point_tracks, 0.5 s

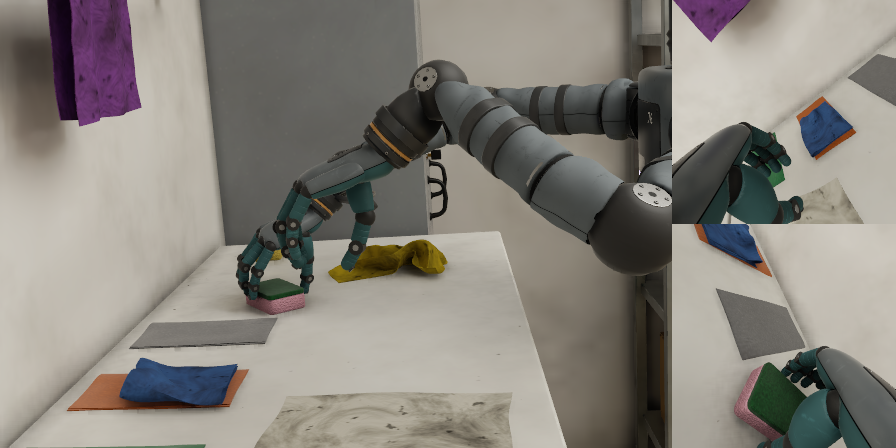R -93 103 1441, -15 94 30, -86 3 -51, 80, tips 15 -1 124, 21 94 126, 4 94 125, -12 95 122, -28 96 106. L -12 36 997, -9 97 21, 99 11 -9, 36, tips 15 -21 124, 21 -72 125, 4 -72 125, -12 -73 122, -27 -75 110. Camera 401, -8 -98 -19
0: (286.9, 216.6, 1.405)
1: (304.4, 285.2, 1.466)
2: (249.1, 289.3, 1.415)
3: (0.015, -0.001, 0.124)
4: (0.021, 0.094, 0.126)
5: (0.004, 0.094, 0.125)
6: (-0.012, 0.095, 0.122)
7: (-0.028, 0.096, 0.106)
10: (333.6, 148.4, 0.971)
11: (348.9, 258.2, 0.994)
12: (298.8, 252.3, 0.999)
13: (0.015, -0.021, 0.124)
14: (0.021, -0.072, 0.125)
15: (0.004, -0.072, 0.125)
16: (-0.012, -0.073, 0.122)
17: (-0.027, -0.075, 0.110)

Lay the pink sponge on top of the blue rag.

0: (286.3, 220.0, 1.406)
1: (302.2, 288.5, 1.466)
2: (250.2, 292.4, 1.417)
3: (0.015, 0.005, 0.124)
4: (0.021, 0.090, 0.126)
5: (0.004, 0.089, 0.125)
6: (-0.012, 0.089, 0.122)
7: (-0.027, 0.084, 0.110)
13: (0.015, -0.020, 0.124)
